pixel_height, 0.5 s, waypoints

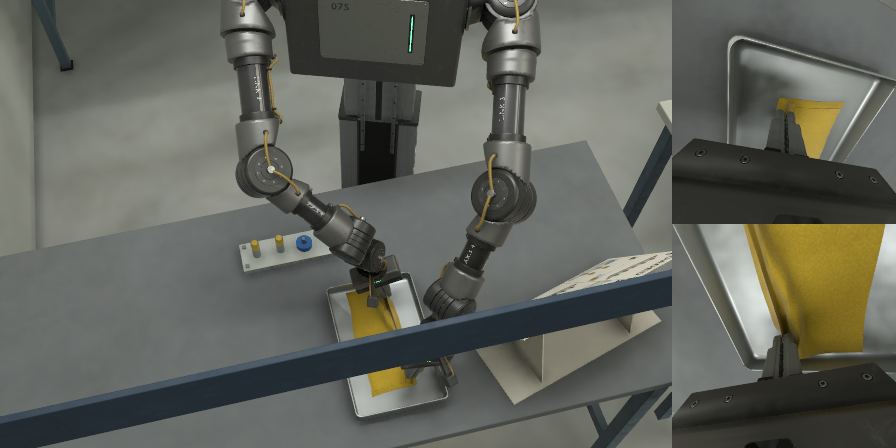R 76 1667 895, 25 97 5, -94 26 -21, 2. L 129 1667 689, -26 97 -6, -94 -26 -20, 2. Base. Camera 1690, -2 84 55, 100 3 0

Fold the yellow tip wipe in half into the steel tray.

R387290025500500500515 L413371024500500500515 B500500500
